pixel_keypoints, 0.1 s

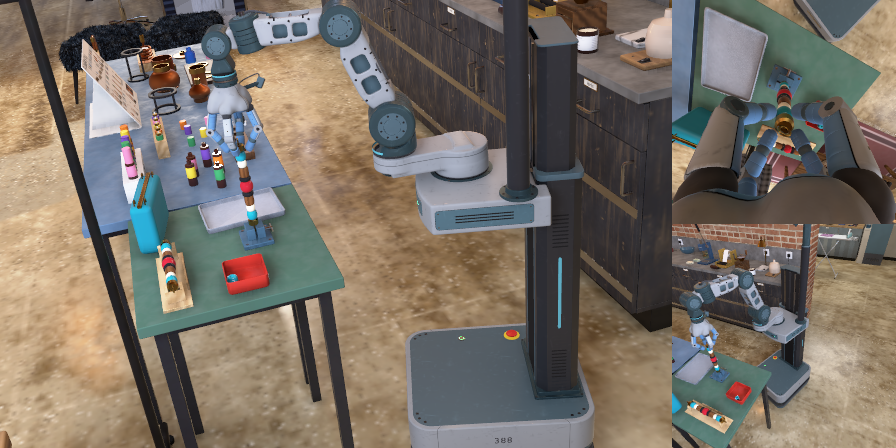R -243 -195 1994, 12 87 47, -9 48 -87, 35, tips 0 -27 157, 27 0 158, 0 27 157, -27 0 157. Base. Camera 1013, -12 -87 -47

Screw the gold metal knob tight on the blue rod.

R393313500399377498404386502t500500500i500500500m500501500r500500500 B500500500
